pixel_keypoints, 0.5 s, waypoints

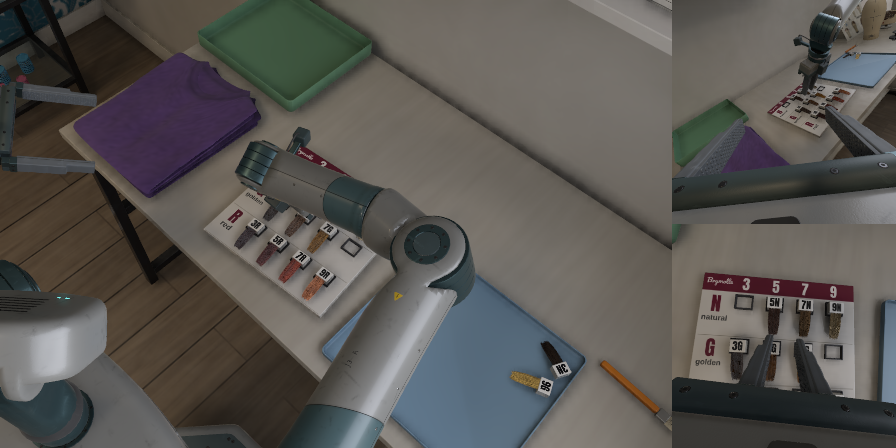R -45 -36 1245, 28 21 94, 74 58 -35, 35. L -435 -161 1095, 92 4 40, 14 90 -41, 128. Base. Camera 1103, 2 -54 -84

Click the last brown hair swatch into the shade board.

R525490459547512453553548445 L177352500252417500254311500 B500500500
